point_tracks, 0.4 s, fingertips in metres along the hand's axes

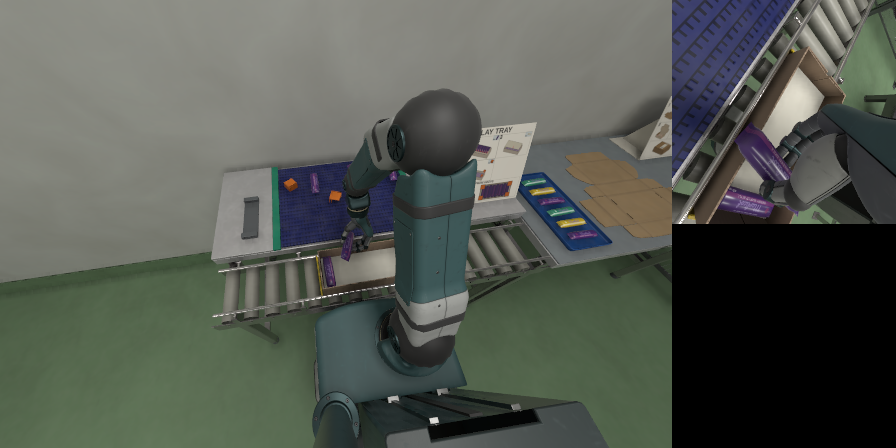R 46 67 768, -53 68 52, 85 44 28, 29, tips 16 24 124, 21 67 125, 4 67 125. Base. Head -7 56. Camera 1610, 0 -56 -83
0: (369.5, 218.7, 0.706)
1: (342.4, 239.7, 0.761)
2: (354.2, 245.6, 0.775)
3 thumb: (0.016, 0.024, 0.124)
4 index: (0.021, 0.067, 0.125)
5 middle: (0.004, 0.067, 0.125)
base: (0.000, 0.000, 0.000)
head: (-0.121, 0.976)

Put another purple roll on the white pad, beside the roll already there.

0: (359.5, 231.5, 0.698)
1: (336.2, 257.8, 0.739)
2: (344.4, 259.3, 0.757)
3 thumb: (0.016, 0.039, 0.120)
4 index: (0.020, 0.058, 0.122)
5 middle: (0.005, 0.060, 0.123)
